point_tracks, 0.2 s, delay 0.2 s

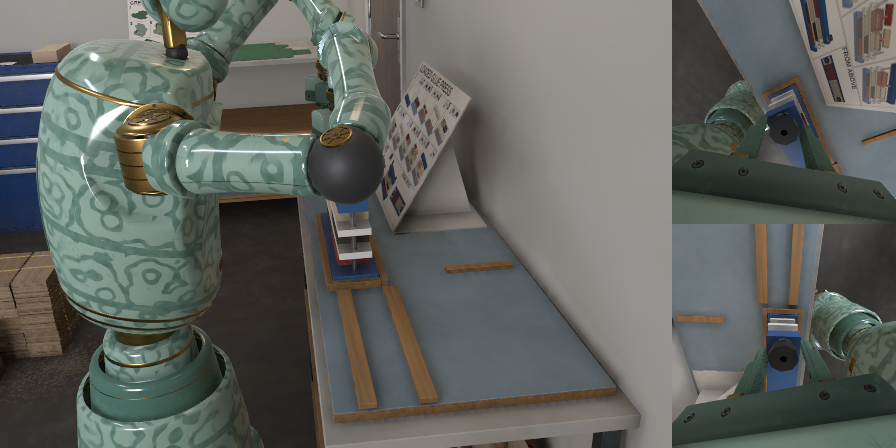R 24 -69 1112, 3 92 39, -93 17 -32, 46. L 1 -171 1347, 4 92 39, 83 19 -52, 46. Base. Camera 572, -5 -92 -39
0: (348.0, 108.5, 1.065)
1: (368.5, 177.9, 1.122)
2: (331.0, 183.8, 1.101)
10: (333.4, 75.6, 1.300)
11: (349.8, 138.5, 1.330)
12: (322.1, 134.5, 1.364)
base: (0.000, 0.000, 0.000)

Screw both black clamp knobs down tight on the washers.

0: (348.0, 108.8, 1.065)
1: (362.2, 179.2, 1.119)
2: (337.7, 183.1, 1.105)
10: (333.5, 76.1, 1.300)
11: (345.0, 138.3, 1.336)
12: (326.9, 135.6, 1.358)
